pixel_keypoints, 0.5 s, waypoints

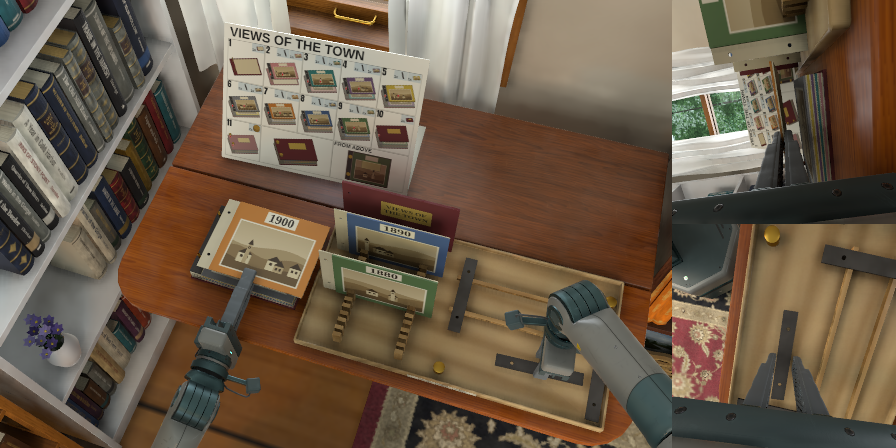R 374 254 1299, 5 49 87, 26 -85 47, 26. L -167 102 1377, 31 -83 46, 4 49 87, 4. Base. Camera 1305, -4 -49 -87

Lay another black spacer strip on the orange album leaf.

R716678513700730512703694512 L389662500414581498412575501 B500501500
